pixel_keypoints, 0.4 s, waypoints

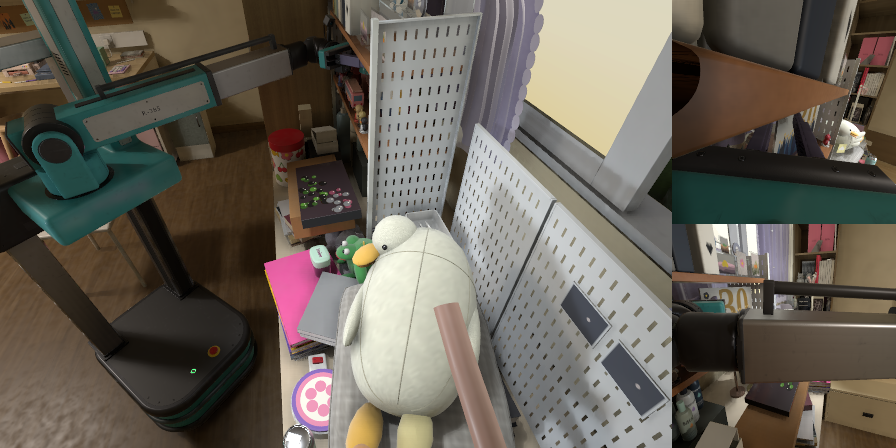R 108 -429 948, 67 42 -62, -74 47 -48, 34. Camera 1565, -4 -75 -66

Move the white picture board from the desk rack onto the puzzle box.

R511249493546255489534262494
